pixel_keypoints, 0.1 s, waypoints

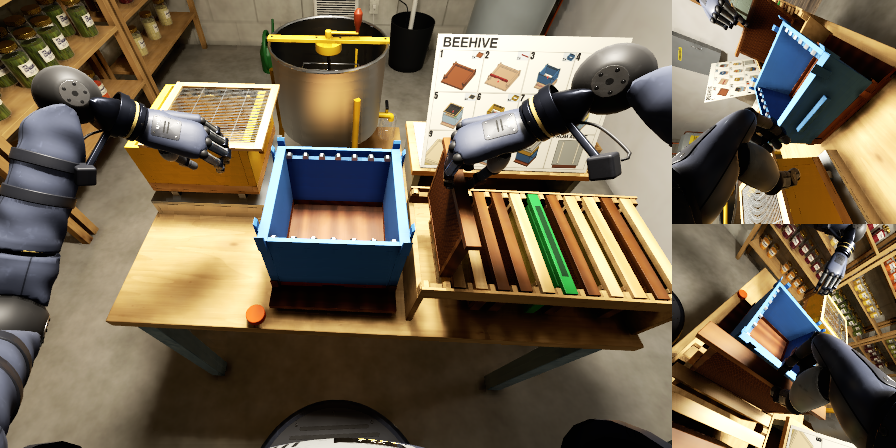R 207 -69 528, 1 43 90, -100 -5 4, 8, tips 15 30 124, 17 61 126, 7 45 64, -10 42 57, -22 41 52. L -250 -113 608, 1 20 98, -100 -3 2, 36, tips 15 -21 125, 21 -72 126, 4 -73 126, -12 -73 122, -27 -75 109. Base. Camera 701, 0 -59 -81

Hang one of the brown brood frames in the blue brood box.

R667287367636388395623387395t502521493i503479492m500500500r500500500l500500500 L338367500353410500385412500t500501500i500500500m500500500l500500500 B500500500
